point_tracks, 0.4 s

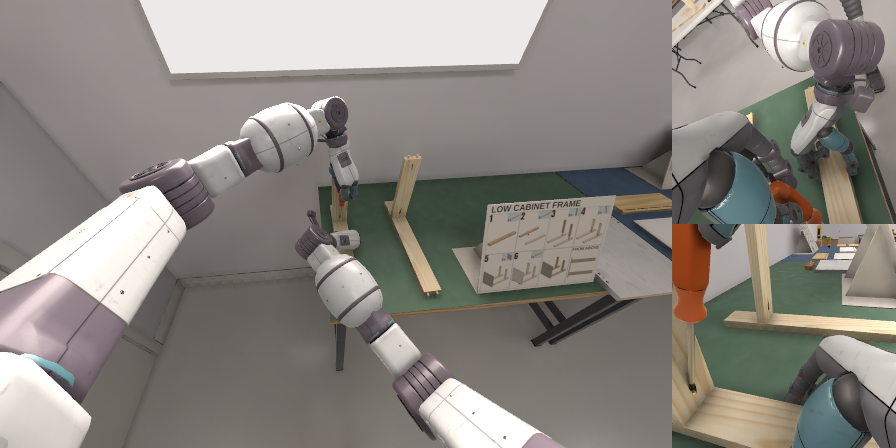R 30 70 933, -7 20 98, 99 -8 9, 34, tips 22 20 153, 21 94 154, 9 56 79. L 25 -111 824, 3 42 91, -49 -78 38, 10, tips 27 -44 152, 34 -79 155, 8 -69 152. Base. Head 2 46. Camera 1539, 0 -70 -72
0: (346.3, 236.6, 0.816)
1: (335.7, 241.7, 0.931)
2: (349.5, 240.5, 0.936)
3: (0.022, 0.020, 0.153)
4: (0.021, 0.094, 0.154)
5: (0.009, 0.056, 0.079)
10: (342.3, 168.6, 0.715)
11: (340.0, 187.3, 0.829)
12: (344.4, 193.7, 0.818)
13: (0.027, -0.044, 0.152)
14: (0.034, -0.079, 0.155)
15: (0.008, -0.069, 0.152)
base: (0.000, 0.000, 0.000)
head: (0.036, 0.802)

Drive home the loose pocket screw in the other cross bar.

0: (346.3, 236.5, 0.816)
1: (337.6, 241.4, 0.932)
2: (347.6, 240.6, 0.935)
3: (0.023, 0.049, 0.147)
4: (0.026, 0.065, 0.148)
10: (344.2, 169.1, 0.723)
11: (343.1, 189.5, 0.834)
12: (342.3, 194.3, 0.825)
13: (0.024, -0.067, 0.143)
14: (0.031, -0.060, 0.149)
15: (0.008, -0.061, 0.149)
